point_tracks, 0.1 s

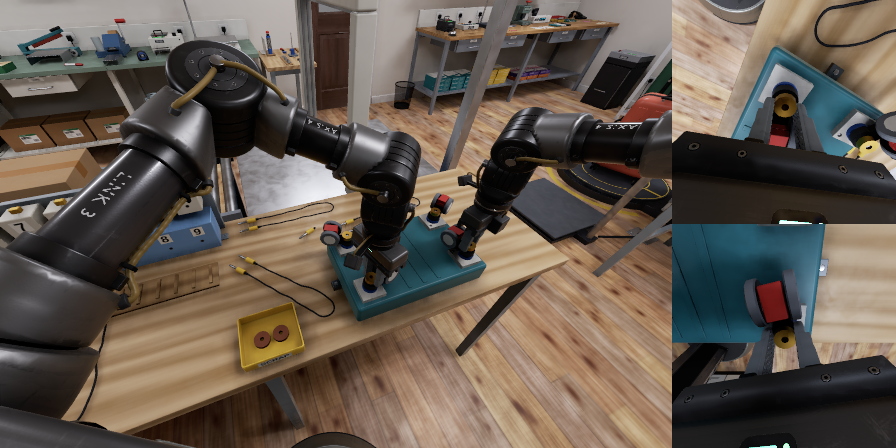R 328 47 649, -1 71 71, 84 -38 39, 25. L 83 113 582, 0 71 70, -60 -56 57, 25. Base. Camera 602, 0 -71 -70
0: (488.0, 205.2, 0.564)
1: (461.9, 245.8, 0.640)
2: (473.6, 238.2, 0.658)
10: (378.7, 237.7, 0.497)
11: (365.6, 267.4, 0.595)
12: (379.5, 281.2, 0.569)
base: (0.000, 0.000, 0.000)

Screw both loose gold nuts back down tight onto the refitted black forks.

0: (487.5, 205.0, 0.565)
1: (464.7, 243.6, 0.645)
2: (470.0, 240.3, 0.653)
10: (378.6, 237.5, 0.497)
11: (369.4, 271.0, 0.587)
12: (375.4, 277.1, 0.576)
